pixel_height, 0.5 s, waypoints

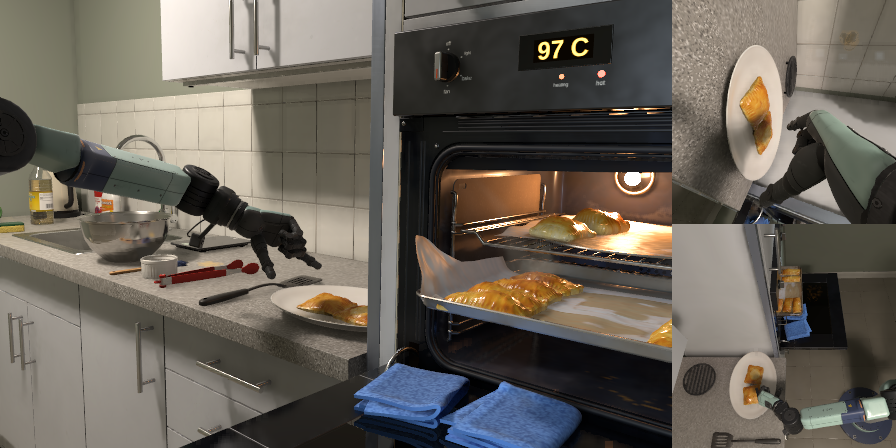R -75 229 1116, 57 63 -52, 67 0 74, 71, tips 15 -12 123, 15 106 124, 6 43 74, -10 41 66, -22 39 60. Camera 307, 0 13 99, 100 -1 0

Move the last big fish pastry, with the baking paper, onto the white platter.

done
